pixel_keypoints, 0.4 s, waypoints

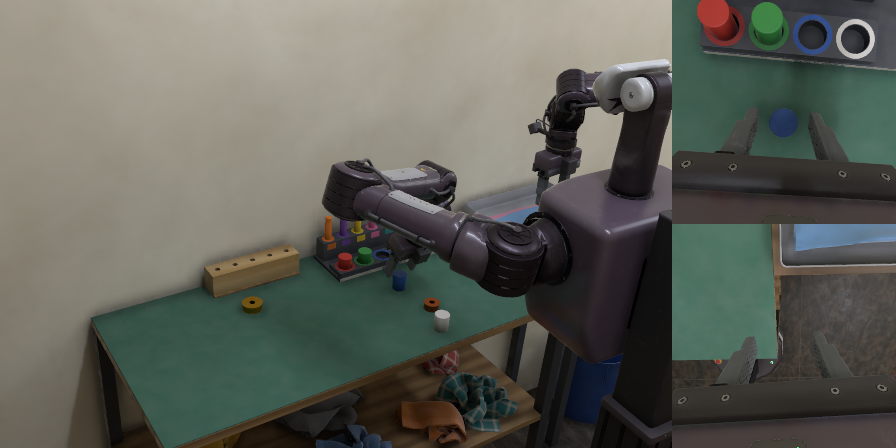R 506 -63 1894, -3 87 49, 82 -26 52, 60. L 148 101 1851, -25 61 75, 85 -22 47, 54. Base. Camera 1038, 4 -87 -49

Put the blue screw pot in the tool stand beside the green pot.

R721389500 L579530506 B500500500
